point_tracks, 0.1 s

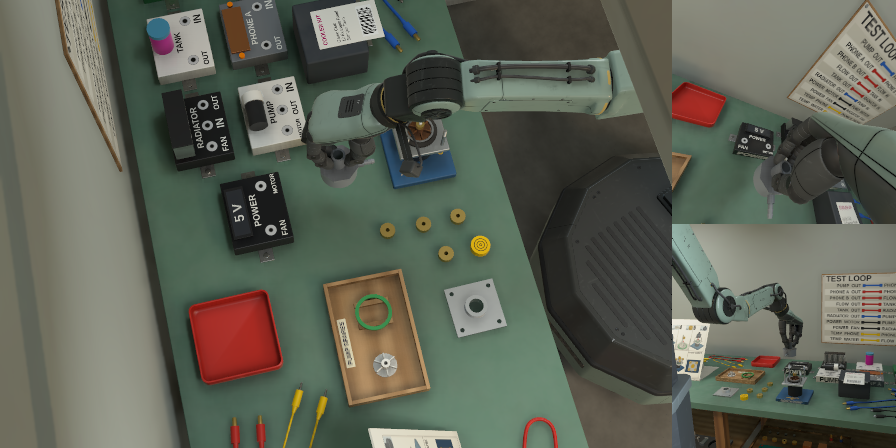R 5 -102 1544, 0 35 94, -98 -17 7, 11, tips 19 40 148, 31 71 149, 7 70 149, -14 51 68. Base. Camera 1591, 1 -35 -94
0: (338.2, 120.6, 1.432)
1: (348.5, 157.5, 1.543)
2: (328.1, 154.0, 1.546)
3: (0.019, 0.040, 0.148)
4: (0.031, 0.071, 0.149)
5: (0.007, 0.070, 0.149)
6: (-0.014, 0.051, 0.068)
base: (0.000, 0.000, 0.000)

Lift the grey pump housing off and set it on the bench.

0: (337.6, 127.0, 1.448)
1: (343.3, 162.6, 1.559)
2: (330.3, 160.4, 1.561)
3: (0.020, 0.058, 0.142)
4: (0.030, 0.064, 0.147)
5: (0.008, 0.062, 0.145)
